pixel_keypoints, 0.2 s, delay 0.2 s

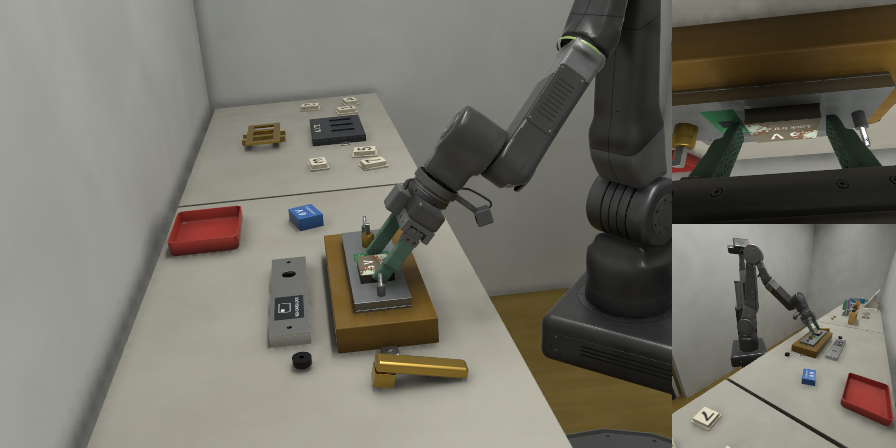R 64 55 1073, -56 78 28, 6 38 -92, 80. Base. Camera 1394, -9 -92 -39

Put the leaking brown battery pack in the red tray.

R589459500539543478544564522
